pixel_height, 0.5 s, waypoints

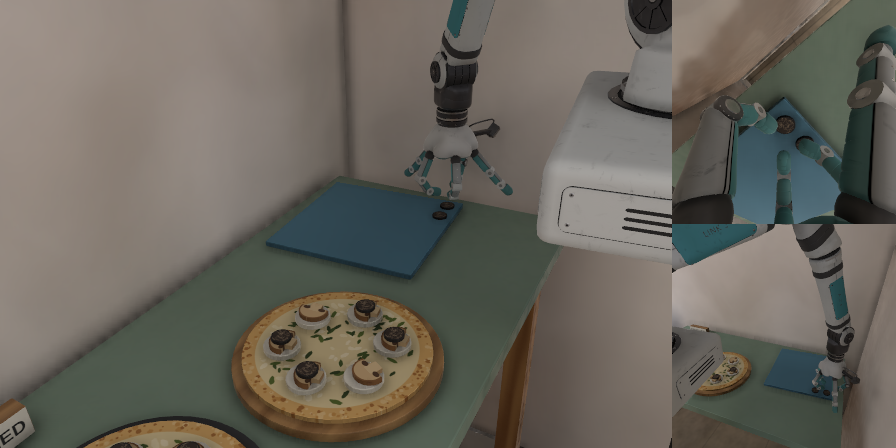R 205 530 1108, 0 100 0, -55 0 -84, 36, tips 0 -26 132, 112 -36 130, 15 21 132, -15 21 132, -109 -35 133. Base. Camera 574, -2 47 88, 100 5 0

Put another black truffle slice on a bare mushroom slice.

R446208009500495500499t500501500i501499498m500499500r500500500l496499496 B500500500
